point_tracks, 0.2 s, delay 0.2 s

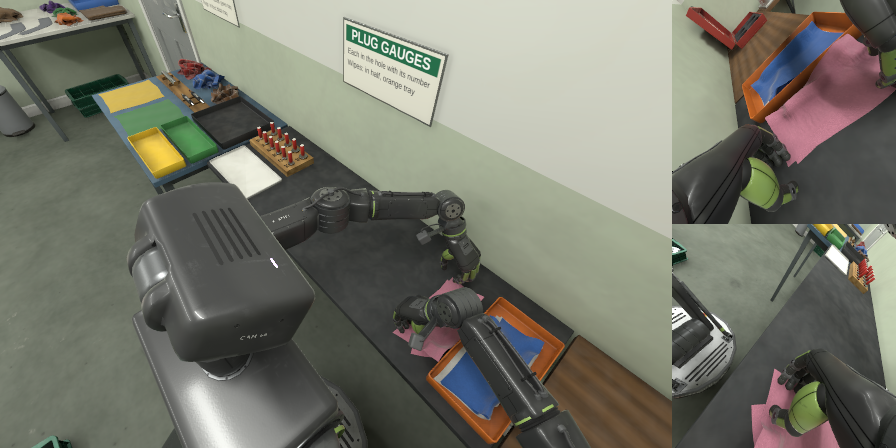R 185 272 787, 14 77 62, -62 -42 66, 30, tips 15 24 124, 21 69 125, 4 69 125, -12 70 121, -28 72 110. L 327 138 901, -2 55 83, -63 -65 42, 30, tips 15 -24 124, 21 -69 125, 4 -69 125, -13 -70 122, -28 -72 109. Base. Camera 794, -1 -66 -75
0: (409.9, 302.9, 0.712)
1: (417.6, 339.2, 0.771)
2: (401.8, 326.1, 0.804)
3: (0.015, 0.024, 0.124)
4: (0.021, 0.069, 0.125)
5: (0.004, 0.069, 0.125)
6: (-0.012, 0.070, 0.121)
7: (-0.028, 0.072, 0.110)
10: (465.7, 251.3, 0.801)
11: (443.3, 265.3, 0.911)
12: (457.1, 277.9, 0.890)
13: (0.015, -0.024, 0.124)
14: (0.021, -0.069, 0.125)
15: (0.004, -0.069, 0.125)
16: (-0.013, -0.070, 0.122)
17: (-0.028, -0.072, 0.109)
base: (0.000, 0.000, 0.000)

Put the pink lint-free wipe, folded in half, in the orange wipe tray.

0: (408.9, 302.7, 0.715)
1: (416.6, 338.9, 0.773)
2: (400.9, 325.8, 0.807)
5: (0.004, 0.070, 0.125)
7: (-0.028, 0.072, 0.109)
10: (464.3, 250.9, 0.804)
11: (442.2, 264.9, 0.915)
12: (455.9, 277.4, 0.894)
14: (0.021, -0.070, 0.125)
